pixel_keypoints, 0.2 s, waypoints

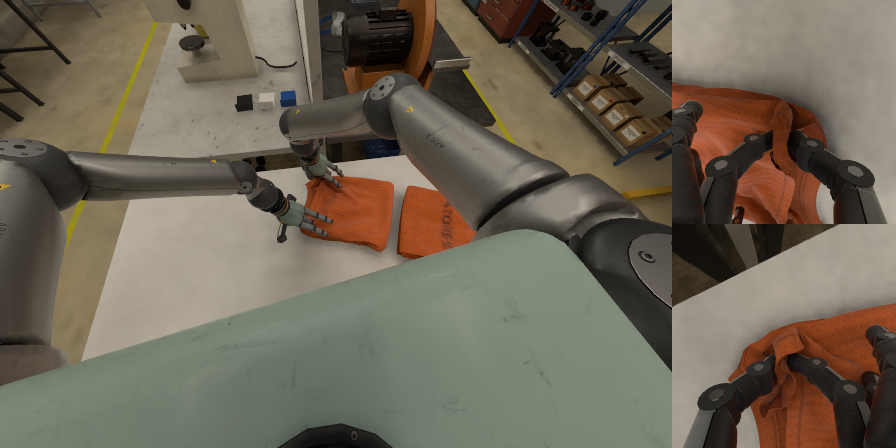R -60 -181 867, 15 22 96, 97 17 -19, 1, tips 0 -8 145, 23 78 145, 0 10 147, -23 80 145. L -103 5 772, 36 35 86, -91 -7 41, 1, tips 0 11 145, 23 -78 145, 0 -8 148, -23 -86 142. Base. Camera 740, 0 -44 -90

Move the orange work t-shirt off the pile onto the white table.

R476406500482428499485429501t500511494i500502499m500481491r500502499 L450480498468501496470501501t500488495i500498499m500519490r500496497 B500500500
